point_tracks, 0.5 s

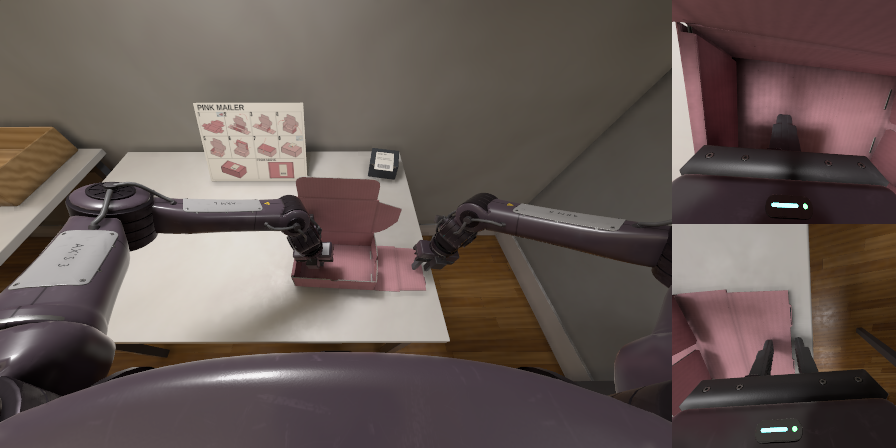R 275 138 726, -14 57 81, 99 12 9, 30. L -51 126 738, 14 46 88, 99 -3 -14, 0. Base. Head 0 54. Camera 689, 0 -58 -81
0: (438.9, 247.4, 0.630)
1: (412.3, 264.6, 0.724)
2: (427.1, 266.2, 0.729)
10: (311.0, 248.2, 0.633)
11: (322.4, 261.3, 0.737)
12: (316.4, 261.4, 0.740)
base: (0.000, 0.000, 0.000)
head: (0.000, 0.948)

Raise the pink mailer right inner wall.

0: (432.9, 248.3, 0.636)
1: (407.3, 265.2, 0.731)
2: (422.0, 266.8, 0.735)
10: (310.9, 250.4, 0.643)
11: (322.4, 263.0, 0.747)
12: (316.6, 263.1, 0.750)
base: (0.000, 0.000, -0.001)
